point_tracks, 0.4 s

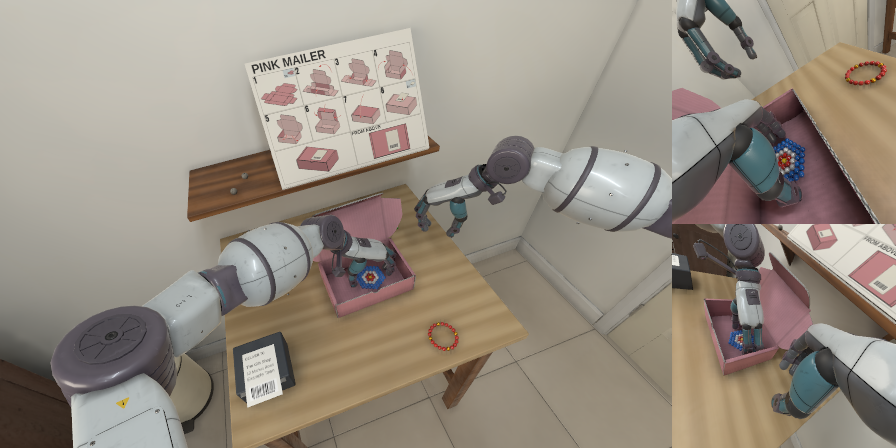R 280 10 826, 7 76 65, -85 -29 44, 46, tips 21 25 153, 30 91 154, 6 91 154. L 104 151 887, 11 70 71, -93 33 -19, 89, tips 21 -3 153, 30 -113 155, 6 -113 154. Base. Camera 1551, -11 -69 -71
0: (444.3, 190.3, 0.748)
1: (449.6, 230.2, 0.811)
2: (425.4, 223.2, 0.840)
3: (0.021, 0.025, 0.153)
4: (0.030, 0.091, 0.154)
5: (0.006, 0.091, 0.154)
10: (369.2, 248.4, 0.802)
11: (353.2, 281.3, 0.877)
12: (386.8, 267.8, 0.898)
13: (0.021, -0.003, 0.153)
14: (0.030, -0.113, 0.155)
15: (0.006, -0.113, 0.154)
base: (0.000, 0.000, 0.000)

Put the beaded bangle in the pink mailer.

0: (444.3, 190.2, 0.748)
1: (449.6, 230.2, 0.811)
2: (425.4, 223.1, 0.840)
4: (0.030, 0.092, 0.154)
10: (367.3, 232.3, 0.752)
11: (350.4, 268.7, 0.826)
12: (386.2, 254.5, 0.847)
